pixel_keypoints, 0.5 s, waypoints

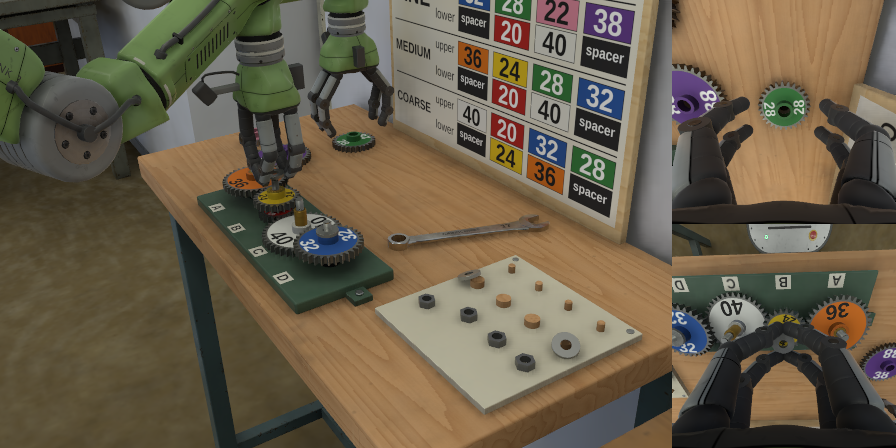R -82 -71 961, 7 88 47, -47 -38 79, 0, tips 19 -7 146, 18 5 147, -18 6 146, -18 -7 146. L 28 -175 1225, 7 88 47, 92 -24 32, 77, tips 18 47 146, 18 -46 146, -18 -46 147, -18 47 146. Base. Camera 466, -7 -88 -47

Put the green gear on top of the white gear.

R427296504440430504434422504t499507497i500488495m500491496r500510496 L512259509540354508491370509t500500500i500500500m500500500r500500500 B500500500
